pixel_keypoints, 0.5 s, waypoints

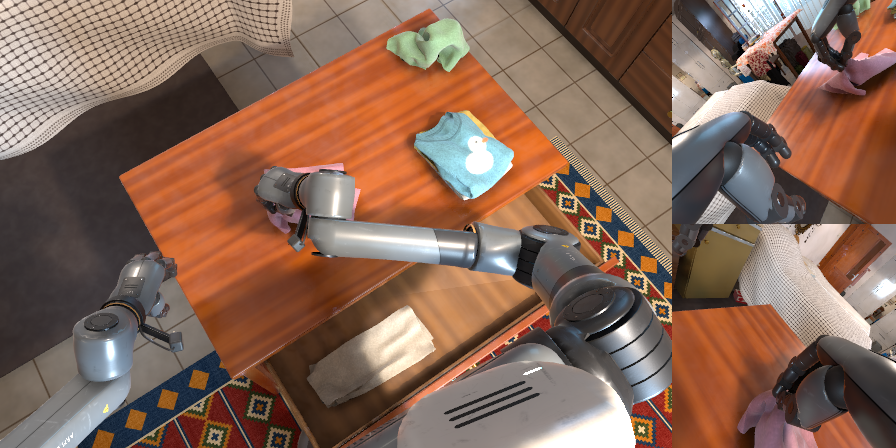R -109 -30 1052, -3 32 95, -82 -55 16, 0, tips 17 49 118, 24 56 124, 6 56 124, -13 52 121. L -299 115 965, 0 27 96, 1 96 -27, 45, tips 17 -16 123, 26 -78 125, 6 -78 125, -15 -78 121. Base. Camera 1834, -1 -36 -93

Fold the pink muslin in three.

R437441503446482503438473503t503517491i499485493m500493496r500500500 L305579499328623500330572498t500500500i500499500m500500500r500500500 B500500500
